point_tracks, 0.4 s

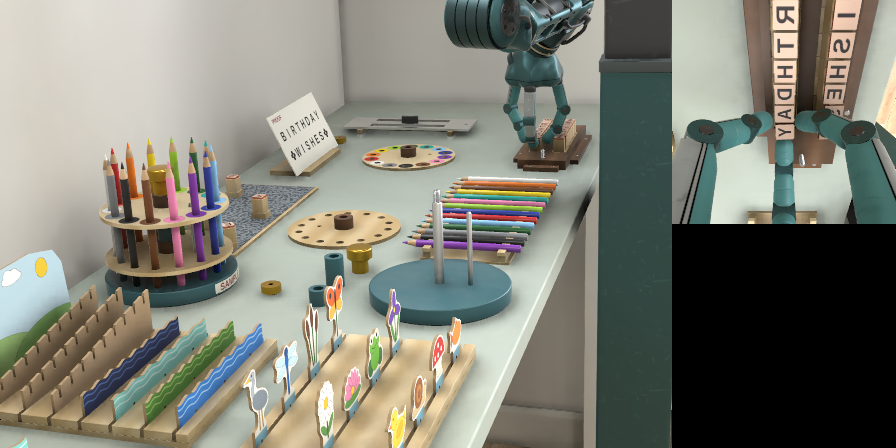R 340 -150 1915, 7 94 34, 65 21 -73, 24, tips 0 -21 152, 18 10 152, -16 9 152. Base. Camera 515, -6 -95 -31
0: (533.2, 66.2, 1.874)
1: (524.2, 133.4, 1.931)
2: (544.0, 137.4, 1.899)
3: (0.000, -0.021, 0.152)
4: (0.018, 0.010, 0.152)
5: (-0.016, 0.009, 0.152)
base: (0.000, 0.000, 0.000)

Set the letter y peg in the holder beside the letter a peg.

0: (533.7, 55.6, 1.869)
1: (524.2, 123.3, 1.926)
2: (544.9, 127.2, 1.893)
3: (0.000, -0.021, 0.153)
4: (0.020, 0.012, 0.153)
5: (-0.017, 0.010, 0.152)
